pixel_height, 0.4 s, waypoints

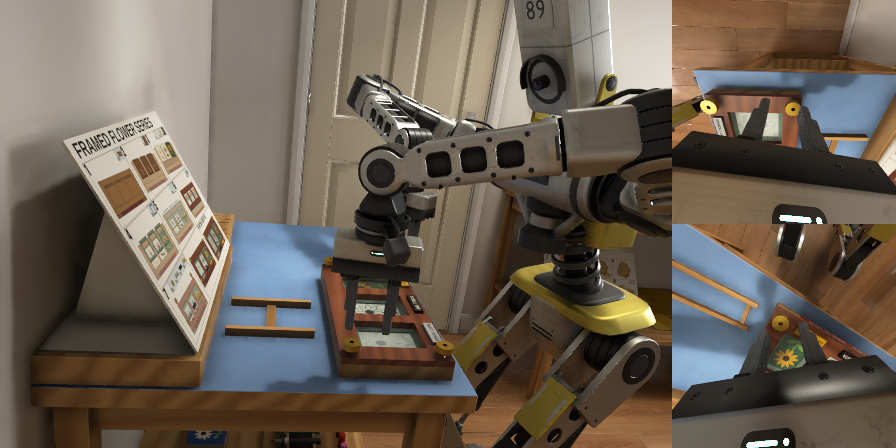R 161 318 948, 0 100 0, 77 0 -64, 39. L 75 312 603, 0 100 0, -100 0 10, 39. Base. Camera 403, 3 28 96, 99 -10 0

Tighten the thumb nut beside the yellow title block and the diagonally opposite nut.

R397249077500469500500 L354323079500436500500 B500500500
